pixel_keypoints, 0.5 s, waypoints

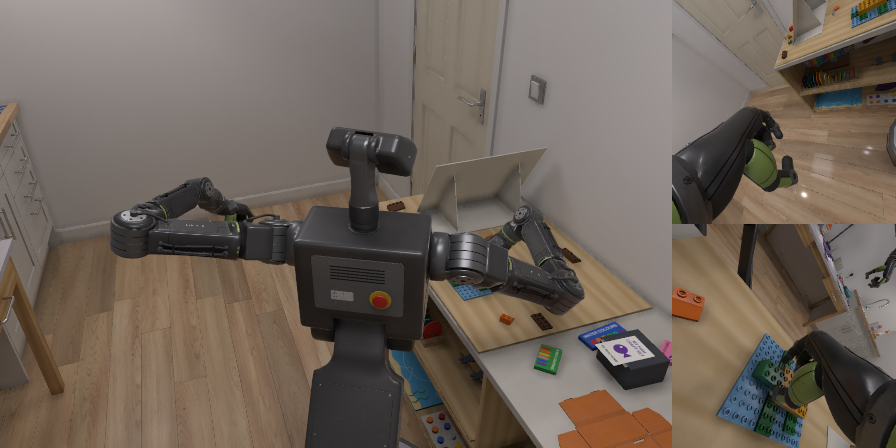R 447 151 1727, -4 69 72, -95 20 -24, 24, tips 15 20 124, 15 74 125, 6 44 67, -10 40 58, -22 40 53. L -280 33 1663, 4 84 53, -59 45 -67, 18, tips 17 -24 106, 17 -70 108, 7 -44 74, -10 -40 66, -21 -39 59. Base. Camera 1118, -5 -85 -52

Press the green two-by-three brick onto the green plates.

R648523516649570500639574502t500499500i500500500m500499506r500500505l501499507 L399462501399521499410510502t500500501i500500500m500500500r500500500l500500500 B500500500
